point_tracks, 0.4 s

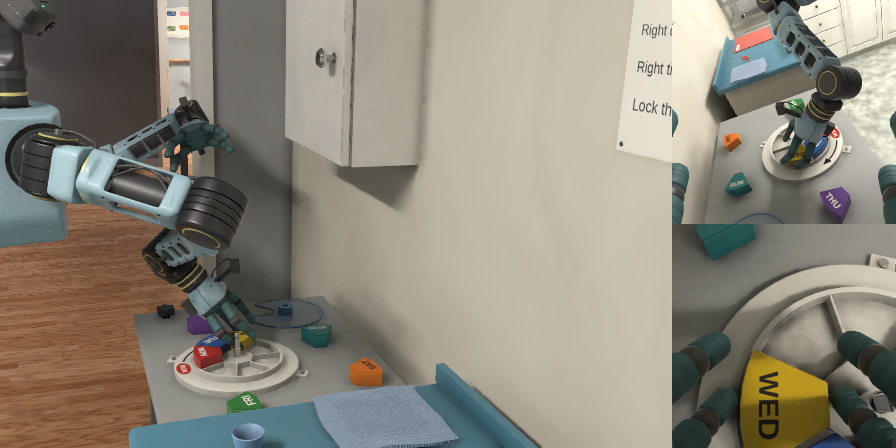R -182 211 1475, 64 73 26, 10 25 -96, 57, tips 19 -37 131, 19 37 131, -19 36 131, -19 -36 131. L -305 -162 1670, 24 46 -85, -94 33 -9, 112, tips 19 66 131, 19 -66 131, -19 -66 131, -19 66 131. Base. Camera 1490, 3 -97 -26
0: (201.0, 287.3, 1.444)
1: (242.9, 322.8, 1.512)
2: (242.3, 338.1, 1.437)
3: (0.019, -0.037, 0.131)
4: (0.019, 0.037, 0.131)
5: (-0.019, 0.036, 0.131)
6: (-0.019, -0.036, 0.131)
10: (194.0, 131.1, 1.772)
11: (169.8, 159.8, 1.664)
12: (226.3, 141.1, 1.675)
13: (0.019, 0.066, 0.131)
14: (0.019, -0.066, 0.131)
15: (-0.019, -0.066, 0.131)
16: (-0.019, 0.066, 0.131)
base: (0.000, 0.000, 0.000)

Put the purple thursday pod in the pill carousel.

0: (206.6, 268.1, 1.432)
1: (248.6, 304.2, 1.501)
2: (248.9, 318.7, 1.426)
10: (190.8, 148.6, 1.751)
11: (175.0, 180.8, 1.648)
12: (222.3, 164.8, 1.663)
13: (0.019, 0.052, 0.132)
14: (0.019, -0.052, 0.131)
15: (-0.019, -0.052, 0.131)
16: (-0.019, 0.052, 0.131)
